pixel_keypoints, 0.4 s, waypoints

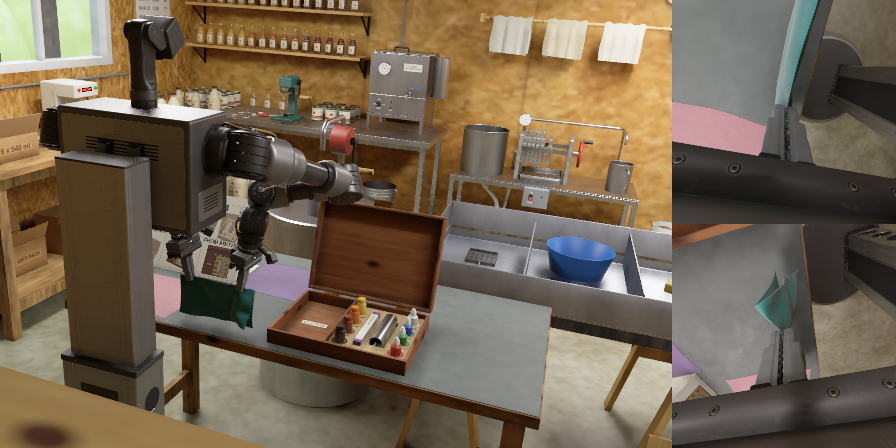R -274 180 1819, -24 89 38, -35 29 -89, 2. L -432 154 1872, 12 96 26, -34 29 -89, 2. Base. Camera 924, 6 -94 -32

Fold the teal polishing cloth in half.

R406547496402603492401605496 L347529492350589496352586492 B500500500
